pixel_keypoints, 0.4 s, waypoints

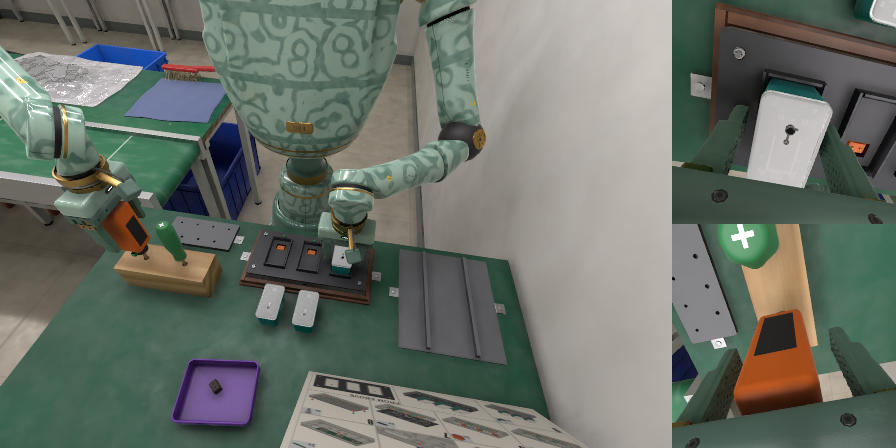R -399 9 577, -6 65 76, -13 75 -65, 75. L 16 76 690, -6 63 77, -99 -16 5, 60. Base. Camera 636, 5 -64 -76

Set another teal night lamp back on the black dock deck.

R242408443296460455264518449 L512481452489531458524541458 B500500500
